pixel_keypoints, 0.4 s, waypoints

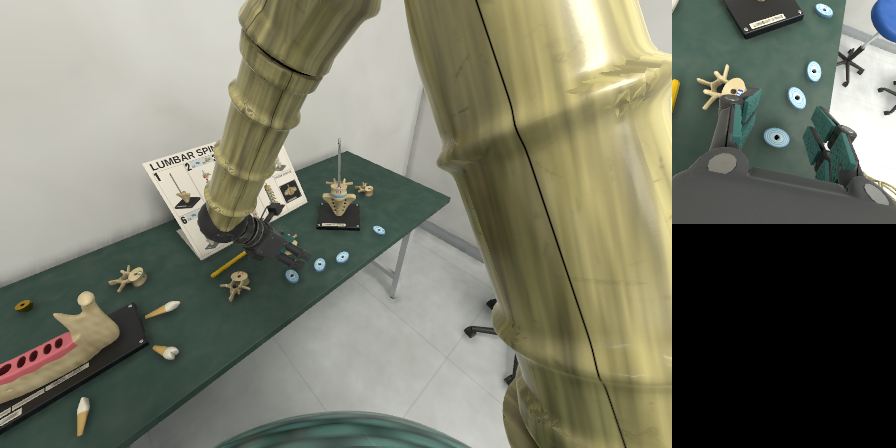R -111 74 668, 44 35 83, 67 48 -56, 68. Base. Head -6 40. Camera 573, 0 -76 -65

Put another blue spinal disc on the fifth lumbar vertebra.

R422527495445535494463564490 B500500500
